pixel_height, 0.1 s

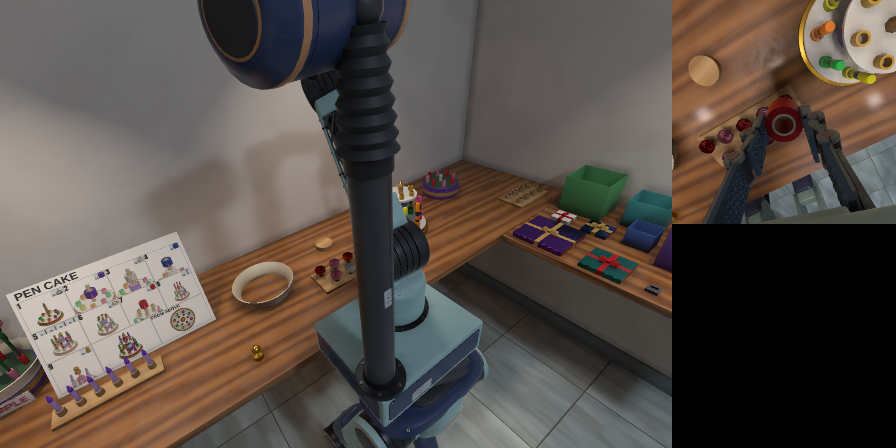R 55 533 1046, 1 100 -1, 95 0 32, 39. Base. Camera 773, -6 53 85, 99 11 0

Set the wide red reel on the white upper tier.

R377182253501502499489 B500500500
